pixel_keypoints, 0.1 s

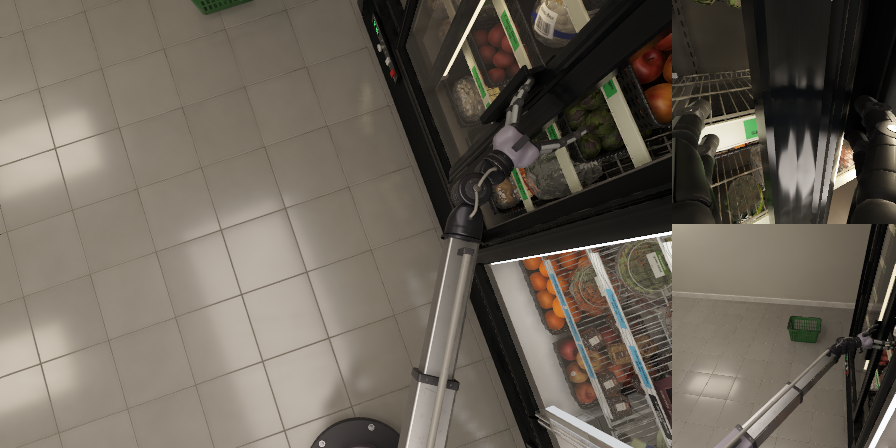R 449 -238 1042, 70 -70 10, -71 -70 9, 126, tips 18 -74 147, 18 72 147, -18 72 147, -18 -74 146. Camera 2219, 0 -13 -99

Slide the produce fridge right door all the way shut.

R672406497739395494693315496t500500500i500503499m500503499r500500500
